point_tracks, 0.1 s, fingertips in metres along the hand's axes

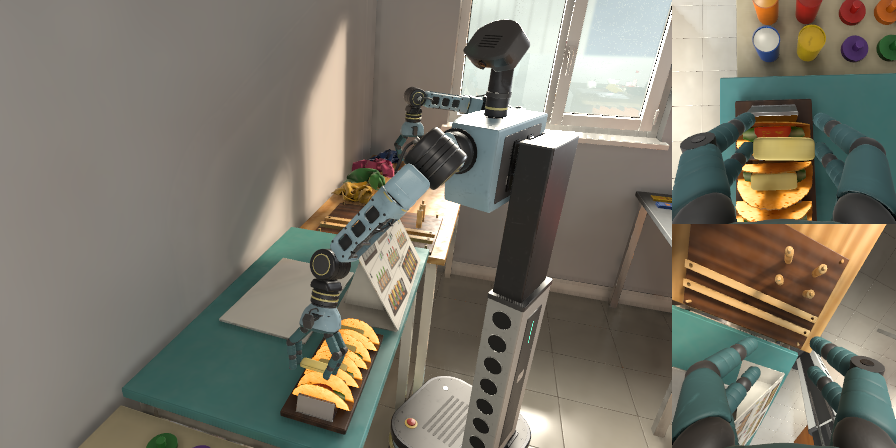R 283 -259 1724, -1 91 41, 100 -2 7, 53, tips 19 -35 131, 19 35 131, -19 35 131, -19 -35 131. L -48 303 964, -17 99 4, -93 -17 33, 60, tips 19 39 131, 19 -38 131, -19 -42 131, -19 42 131. Base. Camera 1629, 1 -91 -42
0: (411.6, 123.8, 1.674)
1: (399.6, 155.3, 1.721)
2: (418.5, 155.1, 1.727)
3 thumb: (0.019, -0.035, 0.131)
4 index: (0.019, 0.035, 0.131)
5 middle: (-0.019, 0.035, 0.131)
6 ring: (-0.019, -0.035, 0.131)
10: (321.8, 309.8, 0.959)
11: (295.7, 359.7, 0.977)
12: (330.0, 369.8, 0.950)
13 thumb: (0.019, 0.039, 0.131)
14 index: (0.019, -0.038, 0.131)
15 middle: (-0.019, -0.042, 0.131)
16 ring: (-0.019, 0.042, 0.131)
base: (0.000, 0.000, 0.000)

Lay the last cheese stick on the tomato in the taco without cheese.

0: (411.6, 123.8, 1.674)
1: (399.5, 155.3, 1.721)
2: (418.4, 155.1, 1.727)
10: (326.9, 313.2, 0.949)
11: (301.2, 364.4, 0.964)
12: (336.3, 373.7, 0.941)
13 thumb: (0.019, 0.038, 0.131)
15 middle: (-0.019, -0.039, 0.131)
16 ring: (-0.019, 0.040, 0.131)
